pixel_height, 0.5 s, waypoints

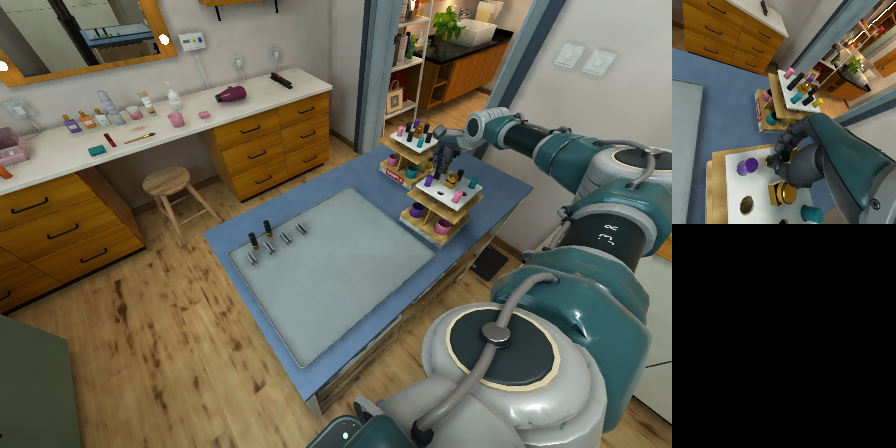R 336 487 660, 1 100 0, -6 0 100, 11, tips 15 33 123, 24 57 124, 6 61 125, -10 42 56, -22 42 51. Base. Head -39 48. Camera 712, 1 76 65, 100 -1 0

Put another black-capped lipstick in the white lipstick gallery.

R437169211502500499489t501517494i498493497m500490496r500500500l501499501 B500500500
